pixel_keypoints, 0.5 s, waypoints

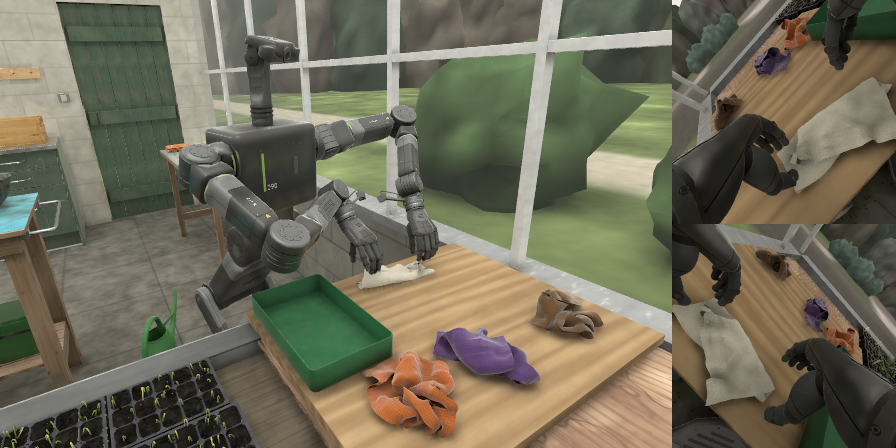R 85 114 1167, 3 93 36, 72 23 -66, 74, tips 15 2 124, 21 91 126, 4 91 125, -13 92 122, -27 93 108. L 254 94 1256, 3 93 36, -25 -34 91, 39, tips 15 -20 124, 21 -74 125, 4 -75 125, -12 -75 122, -28 -77 109. Base. Camera 1379, -4 -93 -36

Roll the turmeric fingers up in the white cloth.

R528500500t500500500i500500500m500500500r500500500l499500501 L580505506574550509583564502t500502500i500500500m500500500r500500500l500499500 B500500500
